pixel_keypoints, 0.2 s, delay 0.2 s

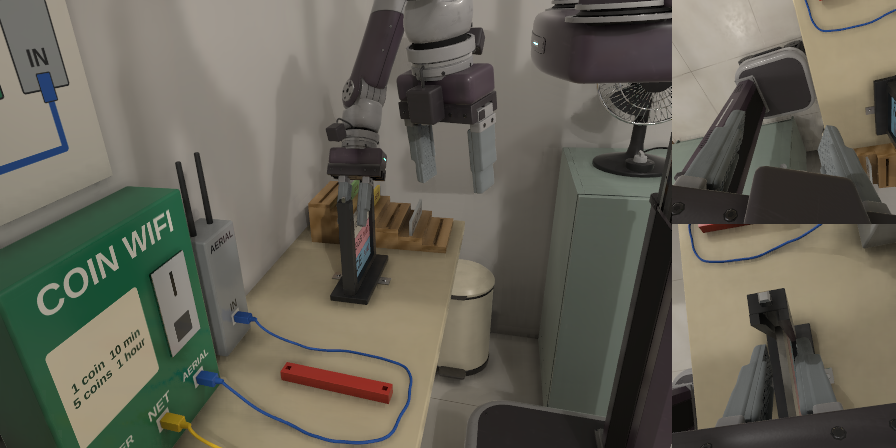R 29 -9 844, -9 99 -8, -95 -7 31, 24. L 139 -59 568, 21 86 47, -68 -22 70, 68. Camera 483, -7 -91 -41

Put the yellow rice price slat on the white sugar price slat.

R520374491526476491503474491
